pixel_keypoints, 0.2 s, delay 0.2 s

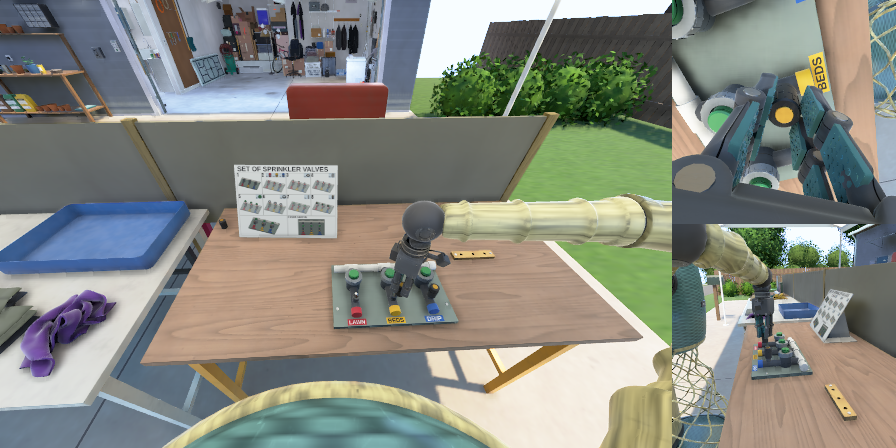R 185 169 626, 0 76 65, -52 56 -65, 24. Base. Head 0 41. Camera 663, 0 -76 -65

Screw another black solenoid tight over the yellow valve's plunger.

R570546511563581505559594514 B500500500
